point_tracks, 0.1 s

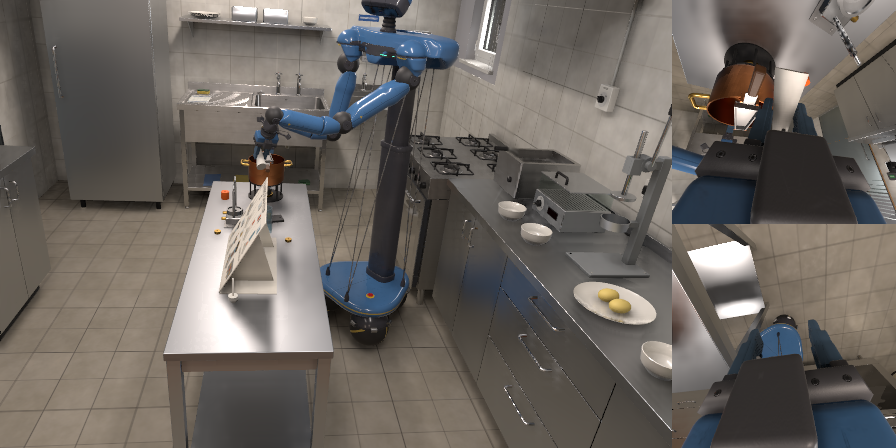R -360 -361 2796, -15 90 41, -13 -43 89, 66. L -332 -300 2251, -36 64 68, -89 -1 -46, 32. Base. Camera 962, 7 -90 -42
0: (271.0, 135.4, 2.746)
1: (269.0, 159.3, 2.757)
2: (268.7, 154.2, 2.834)
10: (266.5, 133.8, 2.170)
11: (253.5, 154.2, 2.239)
12: (264.8, 155.0, 2.263)
base: (0.000, 0.000, 0.000)

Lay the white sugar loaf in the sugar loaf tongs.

0: (271.1, 135.3, 2.747)
1: (269.1, 159.2, 2.758)
2: (268.8, 154.2, 2.835)
10: (263.2, 124.6, 2.220)
11: (253.8, 148.1, 2.282)
12: (264.8, 148.9, 2.298)
